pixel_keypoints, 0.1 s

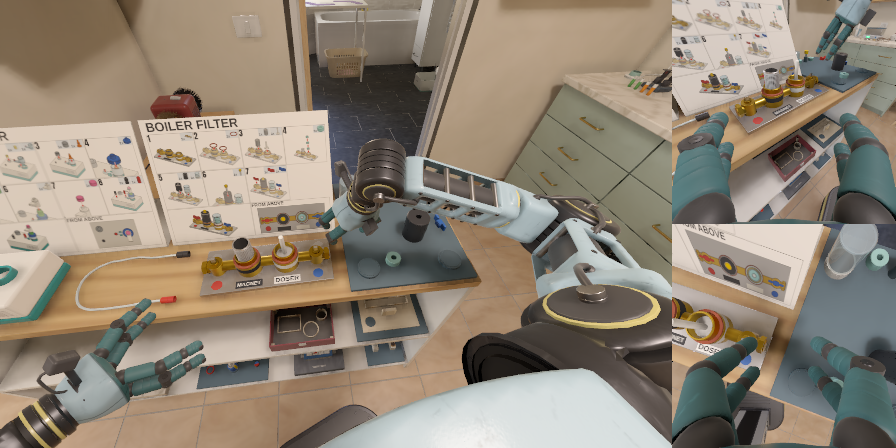R 21 6 561, -19 35 92, 88 -35 31, 55, tips 19 -35 131, 19 36 131, -19 36 131, -19 -36 131. L -279 182 433, 50 -41 77, 85 40 -34, 112, tips 19 66 131, 19 -66 131, -19 -66 131, -19 66 131. Base. Head -27 49. Camera 545, 0 -66 -75

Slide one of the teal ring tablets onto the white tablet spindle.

R552471552520511550549498538t500500500i500500500m500500500r500500500 L244759500359694501310630500 B500500500
